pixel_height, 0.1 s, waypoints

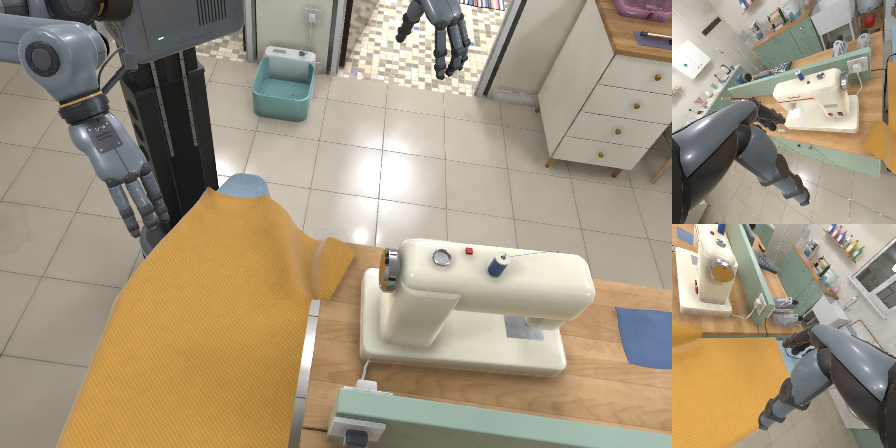R -244 642 509, 0 100 0, 63 0 -78, 96, tips 17 -13 122, 29 106 123, 6 107 125, -18 107 121. L 215 556 810, 0 100 0, -63 0 78, 96, tips 17 13 122, 29 -106 123, 6 -107 125, -18 -107 121. Camera 1008, 8 80 59, 100 -10 0

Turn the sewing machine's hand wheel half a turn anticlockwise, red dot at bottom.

R143211321 L417072408500500500500
